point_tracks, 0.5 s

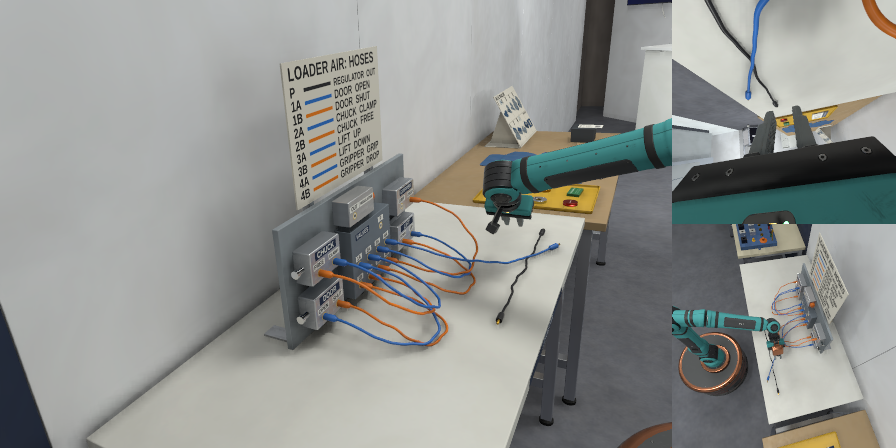R 479 -8 1396, 41 41 82, -86 -12 49, 24. Camera 650, -8 -93 -36
0: (506.9, 200.2, 1.297)
1: (521.3, 220.9, 1.385)
2: (504.5, 218.9, 1.406)

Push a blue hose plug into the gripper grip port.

0: (518.9, 200.7, 1.339)
1: (541.9, 223.4, 1.403)
2: (526.9, 219.9, 1.435)
